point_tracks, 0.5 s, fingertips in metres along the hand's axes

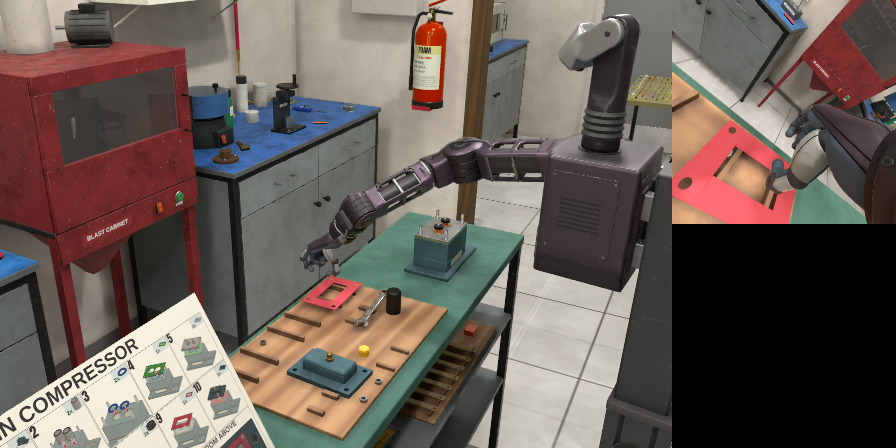R -36 119 1556, 1 92 39, -87 -19 46, 21, tips 13 16 90, 14 63 92, 6 36 62, -8 33 56, -18 33 50. Base. Camera 775, 0 -92 -39
0: (318.8, 226.6, 1.510)
1: (327.2, 275.6, 1.546)
2: (312.1, 271.7, 1.565)
3 thumb: (0.013, 0.016, 0.090)
4 index: (0.014, 0.063, 0.092)
5 middle: (0.006, 0.036, 0.062)
6 ring: (-0.008, 0.033, 0.056)
7 little: (-0.018, 0.033, 0.050)
base: (0.000, 0.000, 0.000)

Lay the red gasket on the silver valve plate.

0: (319.2, 242.8, 1.521)
1: (327.7, 290.9, 1.558)
2: (312.5, 287.0, 1.577)
5 middle: (0.006, 0.037, 0.062)
7 little: (-0.018, 0.033, 0.049)
